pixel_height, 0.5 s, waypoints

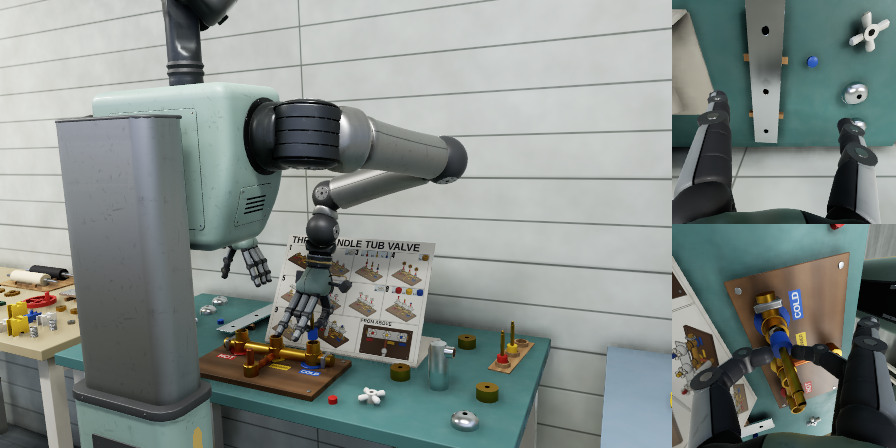R -73 450 1208, -15 98 -16, -55 -22 -81, 18, tips 0 -20 129, 23 87 141, 0 15 131, -23 89 140. L -286 411 1570, 0 100 1, -85 0 53, 126, tips 0 75 145, 23 -72 149, 0 -74 147, -23 -75 147. Base. Camera 545, -1 17 99, 100 4 0

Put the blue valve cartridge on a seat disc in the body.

R310333087500500500485t500504498i500503498m500494497r500502499 L242275135t500500500i500499497m500500500r500500500 B500500500
